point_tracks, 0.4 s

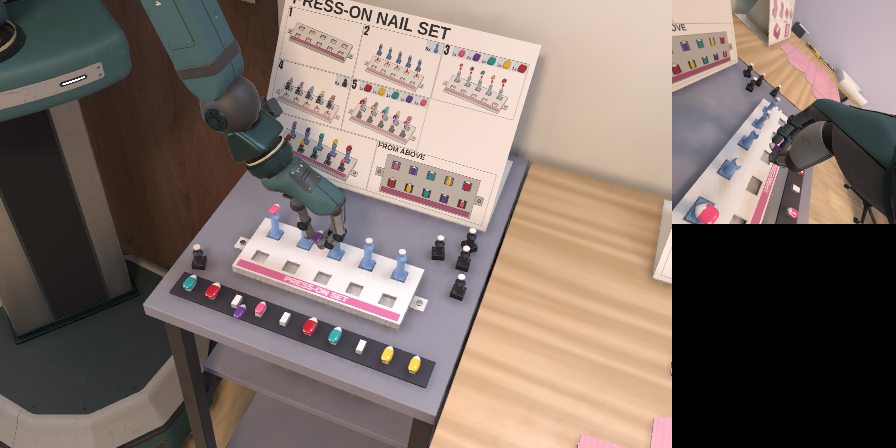R -25 16 1033, 0 68 74, 90 33 -30, 9, tips 15 33 125, 24 57 125, 7 56 126. Base. Camera 828, 2 -70 -72
0: (316.0, 173.4, 0.945)
1: (308.7, 230.6, 1.037)
2: (326.4, 237.2, 1.029)
3: (0.015, 0.033, 0.125)
4: (0.024, 0.057, 0.125)
5: (0.007, 0.056, 0.126)
base: (0.000, 0.000, 0.000)

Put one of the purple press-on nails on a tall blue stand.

0: (301.5, 149.0, 0.974)
1: (298.2, 206.7, 1.066)
2: (310.4, 210.7, 1.061)
3: (0.015, 0.037, 0.124)
4: (0.024, 0.056, 0.125)
5: (0.007, 0.053, 0.125)
